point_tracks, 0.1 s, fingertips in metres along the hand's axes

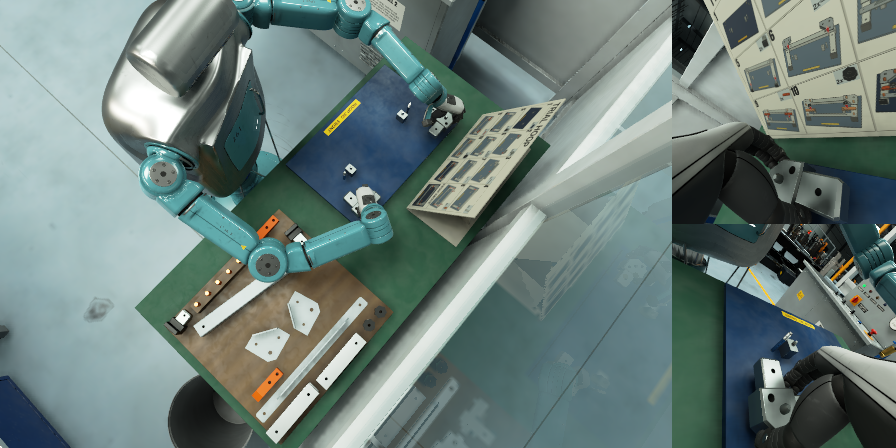R 80 -50 1195, 0 22 97, -8 -97 22, 50, tips 16 14 124, 20 78 125, 4 79 125. L 343 -330 1262, -2 22 98, -99 14 -5, 49, tips 15 -15 124, 22 -78 126, 4 -80 125. Base. Camera 1201, 0 -23 -97
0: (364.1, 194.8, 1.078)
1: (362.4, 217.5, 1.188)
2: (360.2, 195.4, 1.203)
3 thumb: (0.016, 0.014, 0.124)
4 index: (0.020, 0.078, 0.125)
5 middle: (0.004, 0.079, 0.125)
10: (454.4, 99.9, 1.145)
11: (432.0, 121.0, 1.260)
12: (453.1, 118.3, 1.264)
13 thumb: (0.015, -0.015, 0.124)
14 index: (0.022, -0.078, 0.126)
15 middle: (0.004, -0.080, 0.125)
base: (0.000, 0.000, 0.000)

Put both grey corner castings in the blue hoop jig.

0: (363.9, 194.8, 1.077)
1: (361.9, 215.1, 1.188)
2: (360.2, 197.7, 1.200)
3 thumb: (0.018, 0.043, 0.118)
4 index: (0.021, 0.061, 0.122)
5 middle: (0.003, 0.068, 0.123)
10: (454.4, 99.5, 1.144)
11: (434.2, 120.3, 1.259)
12: (450.7, 118.2, 1.262)
13 thumb: (0.017, -0.044, 0.117)
14 index: (0.020, -0.060, 0.122)
15 middle: (0.004, -0.068, 0.123)
